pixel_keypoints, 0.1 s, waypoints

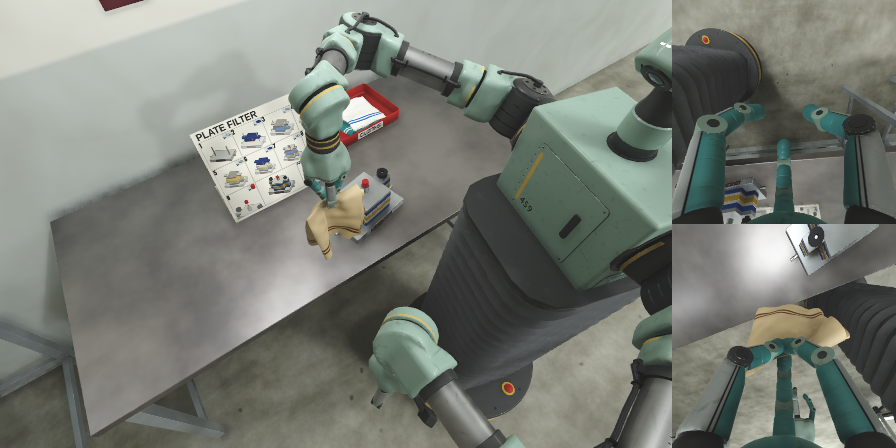R -15 -57 732, 5 57 82, 95 24 -22, 0, tips 0 -7 147, 5 1 146, -10 6 147. L 109 298 679, 5 57 82, -57 69 -44, 50, tips 0 33 147, 29 -17 147, -29 -16 147. Base. Camera 913, -5 -57 -82

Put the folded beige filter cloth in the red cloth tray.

R487397499478453506506463492t500532476i463481462m539477462 L560705499544753498564702501t500501500i500500500m500500500 B475459541
